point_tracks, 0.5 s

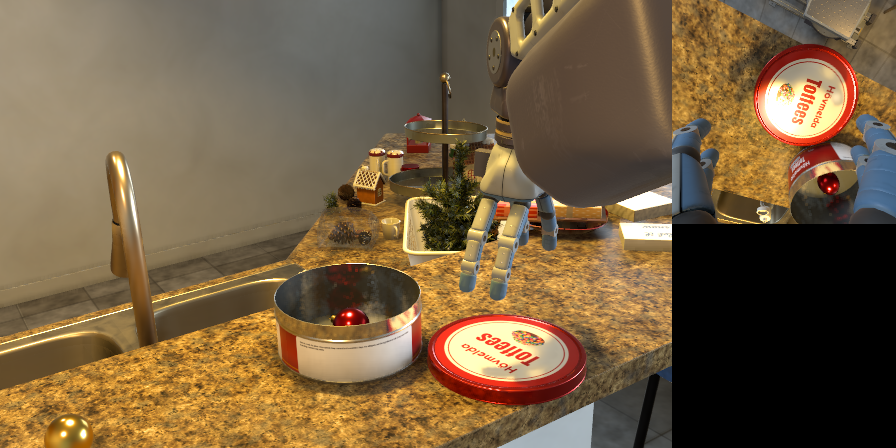R 210 48 911, 0 93 36, -56 30 -77, 126, tips 18 -83 141, 18 83 142, -18 82 142, -18 -82 142. Camera 477, -5 -94 -34
0: (517.9, 166.8, 0.868)
1: (531.3, 243.4, 0.968)
2: (484.9, 284.4, 0.854)
3: (0.018, -0.083, 0.141)
4: (0.018, 0.083, 0.142)
5: (-0.018, 0.082, 0.142)
6: (-0.018, -0.082, 0.142)

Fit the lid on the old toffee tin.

0: (511.9, 198.3, 0.849)
1: (528.0, 271.9, 0.949)
2: (484.9, 321.1, 0.834)
3: (0.018, -0.098, 0.130)
4: (0.018, 0.098, 0.131)
5: (-0.018, 0.098, 0.131)
6: (-0.018, -0.099, 0.131)
